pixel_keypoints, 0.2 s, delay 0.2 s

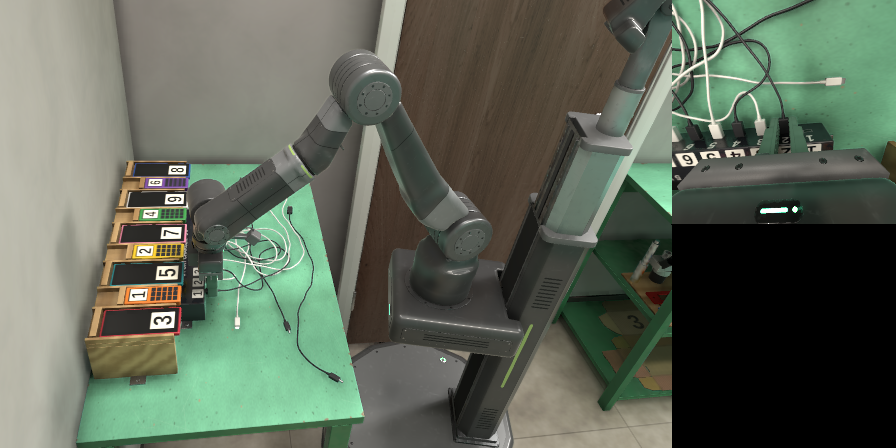R -266 136 1192, -10 79 61, 17 62 -77, 13. Camera 895, 11 -79 -61

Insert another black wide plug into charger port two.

R374529500376582503375604496
